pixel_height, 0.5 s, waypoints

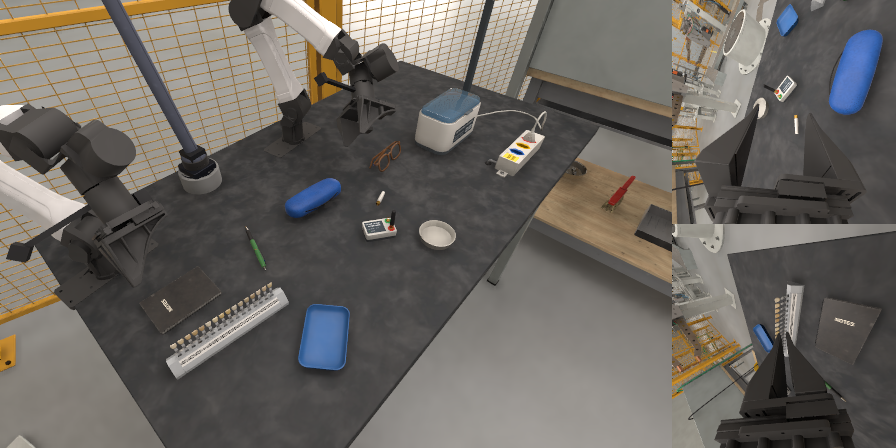R -317 462 331, 50 74 -44, -64 66 39, 7. L 41 454 730, 9 47 -88, -52 77 36, 62. Camera 604, 0 72 70, 100 0 0

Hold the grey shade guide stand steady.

R143284134521538471500 L344153155503567452500
